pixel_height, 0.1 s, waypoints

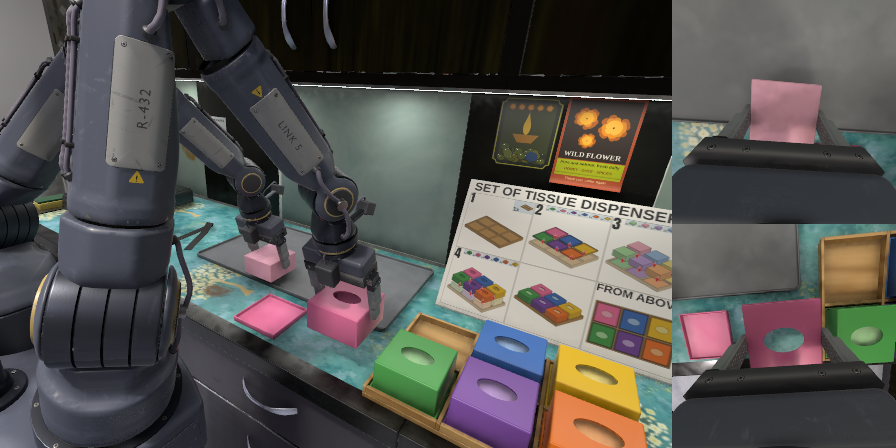R 30 353 546, 17 95 25, 84 0 -54, 100. L -147 402 802, 16 96 24, 83 0 -56, 86. Base. Camera 462, 1 36 93, 100 -3 0

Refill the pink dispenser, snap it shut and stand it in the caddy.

R345299109499500500486 L269264058499502500499 B500500500
